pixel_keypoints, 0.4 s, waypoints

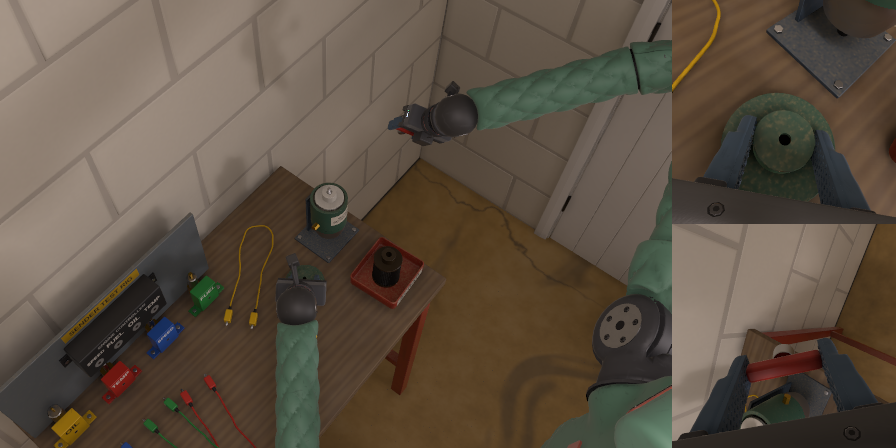R 156 -214 1655, -42 2 91, 87 30 39, 55. L -75 132 1733, 4 -22 98, 100 5 -2, 46. Camera 1584, 1 -52 -85

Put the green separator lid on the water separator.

R595347500555351501579366499 L463555425480535430455533430
